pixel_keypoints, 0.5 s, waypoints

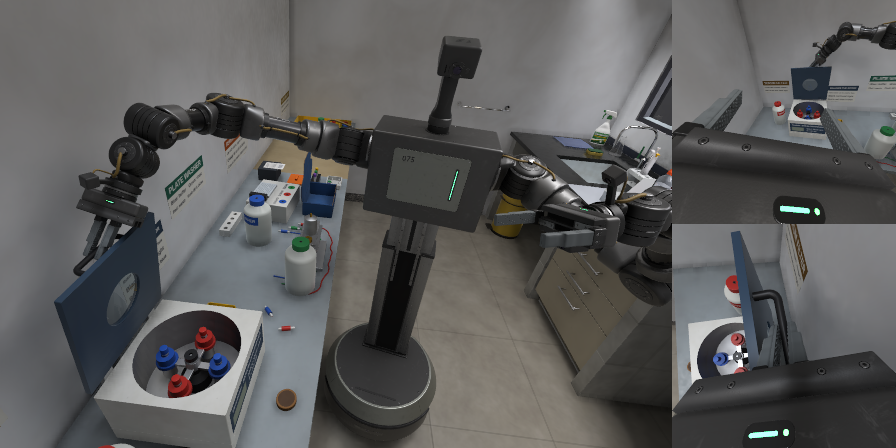R -489 57 696, -32 94 -12, -94 -33 -10, 12. L 307 8 562, -99 8 -11, -13 -26 96, 110. Base. Camera 940, 7 -83 -56

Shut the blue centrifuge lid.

R341484518314562515305556513 L750497500 B500500500
